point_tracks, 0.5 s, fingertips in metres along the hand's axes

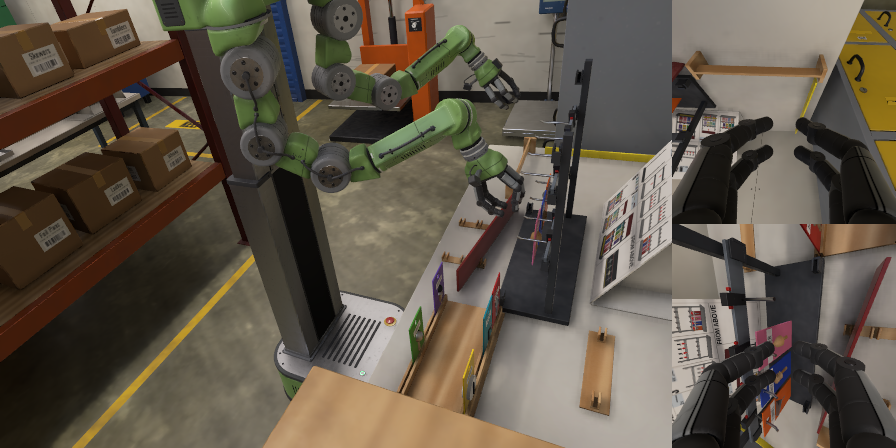R 410 -45 1126, 58 77 27, -69 28 67, 20, tips 19 -18 146, 18 18 146, -18 18 147, -18 -18 147. L 564 -400 1527, 69 71 13, 45 -57 68, 24, tips 19 20 147, 18 -20 147, -18 -20 147, -18 20 147. Base. Camera 863, -17 -81 -56
0: (482.6, 163.5, 1.094)
1: (515.3, 201.6, 1.113)
2: (499.8, 206.7, 1.139)
3 thumb: (0.019, -0.018, 0.146)
4 index: (0.018, 0.018, 0.146)
5 middle: (-0.018, 0.018, 0.147)
6 ring: (-0.018, -0.018, 0.147)
10: (485.8, 70.9, 1.511)
11: (511.4, 96.2, 1.542)
12: (508.6, 101.6, 1.512)
13 thumb: (0.019, 0.020, 0.147)
14 index: (0.018, -0.020, 0.147)
15 middle: (-0.018, -0.020, 0.147)
16 ring: (-0.018, 0.020, 0.147)
base: (0.000, 0.000, 0.000)

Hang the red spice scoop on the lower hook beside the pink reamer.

0: (478.7, 186.5, 0.988)
1: (499.9, 232.9, 1.030)
2: (481.9, 233.5, 1.053)
10: (486.0, 71.0, 1.510)
11: (511.6, 96.3, 1.541)
12: (508.8, 101.7, 1.511)
16 ring: (-0.018, 0.021, 0.146)
